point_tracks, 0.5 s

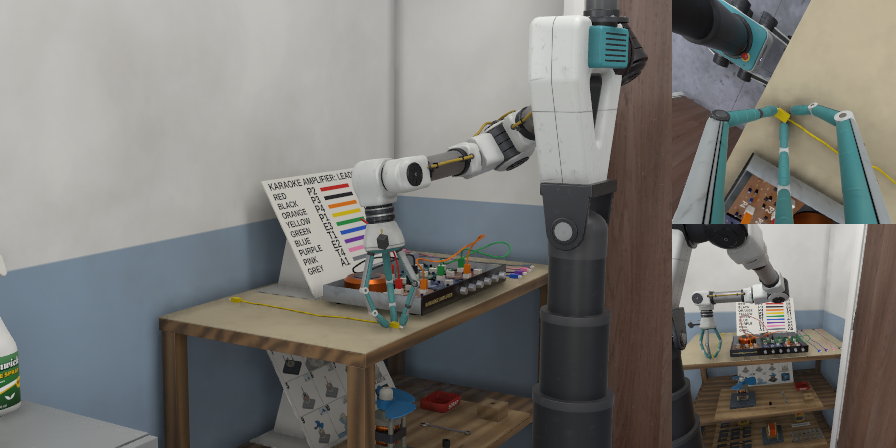R 118 196 2015, 13 99 7, -83 7 55, 24, tips 0 -18 199, 16 9 199, -16 9 200. Base. Camera 1345, 0 -99 -15
0: (385.4, 261.1, 2.006)
1: (402.4, 319.2, 2.003)
2: (383.9, 319.6, 2.027)
3: (0.000, -0.018, 0.199)
4: (0.016, 0.009, 0.199)
5: (-0.016, 0.009, 0.200)
base: (0.000, 0.000, 0.000)

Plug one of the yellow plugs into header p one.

0: (385.6, 262.5, 2.007)
1: (401.5, 320.6, 2.005)
2: (385.1, 320.9, 2.027)
4: (0.012, 0.007, 0.199)
5: (-0.012, 0.007, 0.200)
